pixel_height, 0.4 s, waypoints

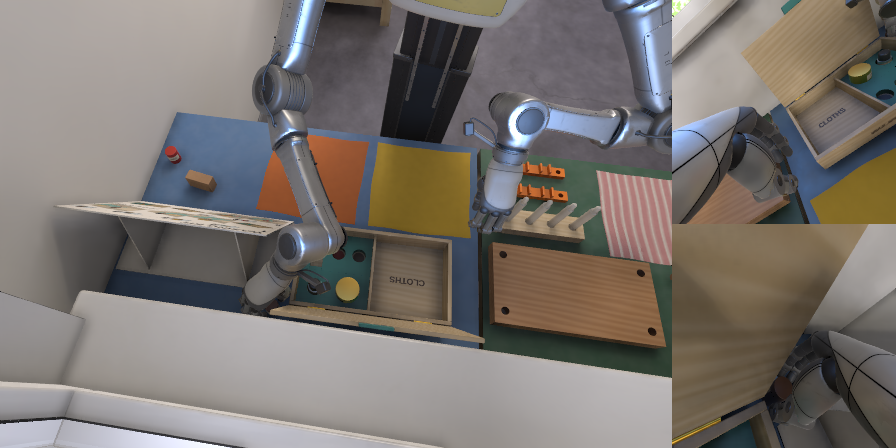R -145 886 200, 0 100 0, -84 0 -54, 37, tips 14 24 134, 25 77 135, 7 78 135, -11 78 131. L 319 772 378, 0 100 1, 14 -1 99, 26, tips 15 -29 134, 25 -71 135, 6 -72 135, -11 -73 131. Base. Camera 926, 0 91 42, 100 -1 0

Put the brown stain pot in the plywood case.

R271304040500499500474t502518496i499488498m500493499r500489500 L475213155500500500501t500501500i500500500m500500500r500500500 B500500500
